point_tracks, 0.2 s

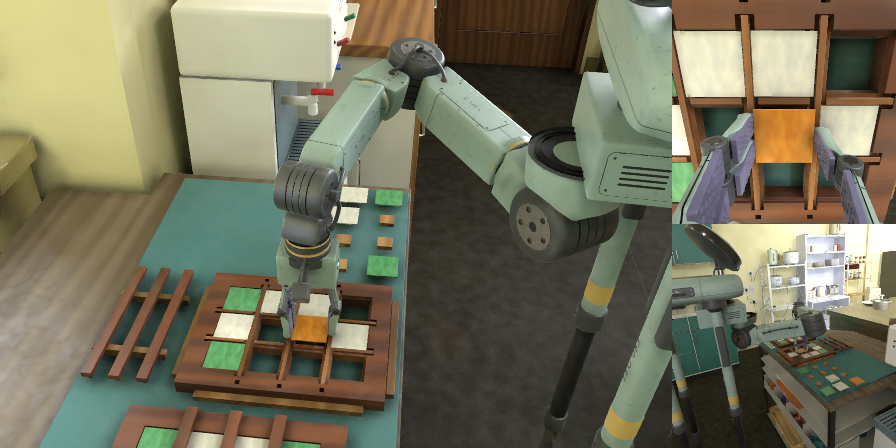R -39 151 1034, 0 80 60, 99 7 -9, 54. Base. Camera 1557, 0 -80 -60
0: (307.9, 261.0, 0.962)
1: (286.3, 318.6, 1.037)
2: (333.5, 322.6, 1.030)
base: (0.000, 0.000, 0.000)

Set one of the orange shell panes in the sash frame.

0: (307.9, 262.9, 0.964)
1: (287.3, 320.4, 1.039)
2: (332.6, 324.2, 1.033)
